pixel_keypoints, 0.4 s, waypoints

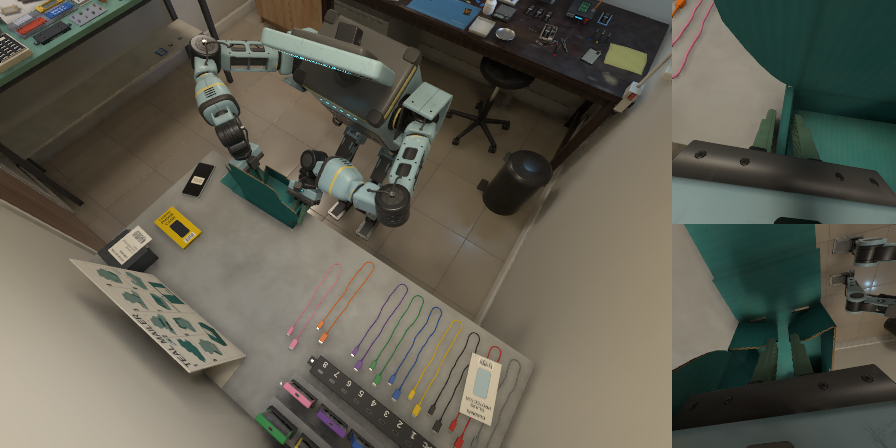R -278 -160 1160, 21 56 80, 57 -73 37, 19. L -136 -21 1127, -32 88 36, -81 -45 37, 23. Base. Camera 1883, -1 -44 -90

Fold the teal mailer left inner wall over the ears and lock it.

R407397505417440503426426506 L470440491455485487463492491 B500500500
